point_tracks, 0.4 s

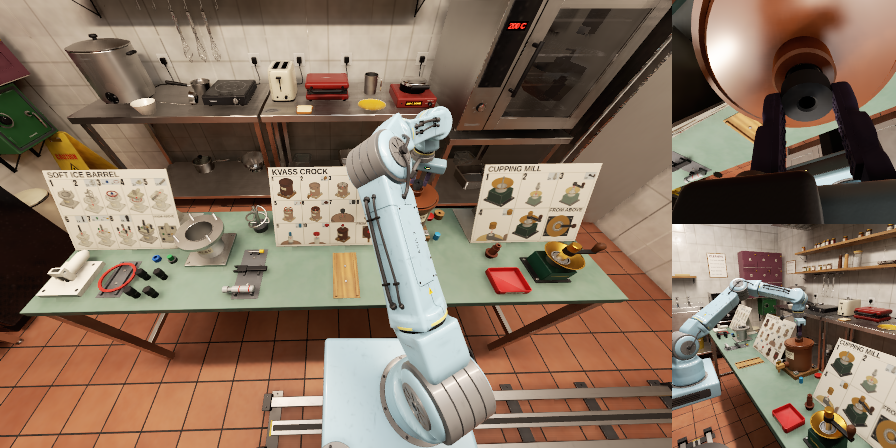R 271 -151 774, 1 66 75, 94 25 -23, 30. Base. Head 0 49. Camera 722, 0 -66 -75
0: (423.6, 147.6, 0.684)
1: (406.0, 177.7, 0.780)
2: (420.9, 180.7, 0.769)
base: (0.000, 0.000, 0.000)
head: (0.002, 0.852)

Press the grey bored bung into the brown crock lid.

0: (423.0, 150.1, 0.690)
1: (409.9, 180.4, 0.784)
2: (415.7, 181.8, 0.779)
